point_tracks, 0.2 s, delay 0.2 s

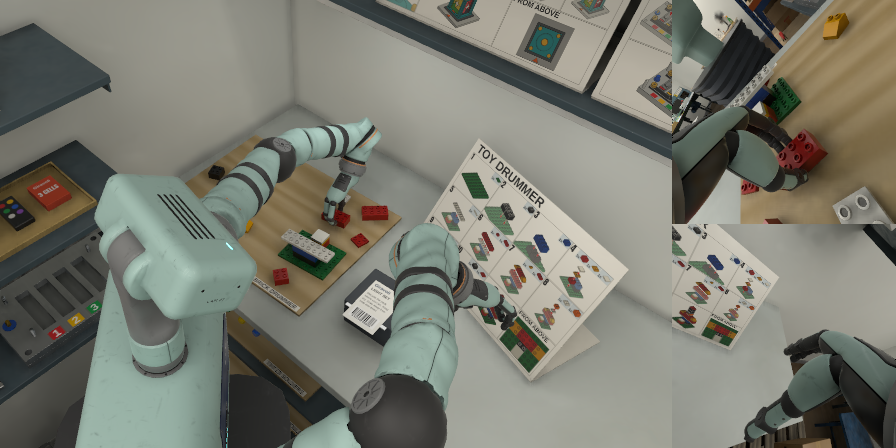R 208 150 982, -1 69 73, 100 -6 7, 81, tips 13 -10 103, 18 89 104, 3 90 105. L 0 -23 1550, 0 69 73, 50 -63 60, 30, tips 13 -18 105, 18 -60 106, 4 -60 105. Base. Camera 1140, 1 -69 -73
0: (484.9, 271.3, 0.894)
1: (438.3, 323.4, 0.978)
2: (502.7, 318.6, 0.985)
3: (0.013, -0.010, 0.103)
4: (0.018, 0.089, 0.104)
5: (0.003, 0.090, 0.105)
10: (335.1, 176.5, 1.463)
11: (340.0, 207.0, 1.565)
12: (329.6, 219.7, 1.535)
13: (0.013, -0.018, 0.105)
14: (0.018, -0.060, 0.106)
15: (0.004, -0.060, 0.105)
base: (0.000, 0.000, 0.000)

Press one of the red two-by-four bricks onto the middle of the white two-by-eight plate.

0: (484.9, 271.3, 0.894)
1: (438.2, 323.3, 0.978)
2: (502.6, 318.6, 0.985)
10: (334.9, 176.5, 1.463)
11: (338.0, 209.3, 1.560)
12: (331.3, 217.4, 1.541)
13: (0.015, -0.039, 0.098)
14: (0.017, -0.047, 0.102)
15: (0.004, -0.053, 0.103)
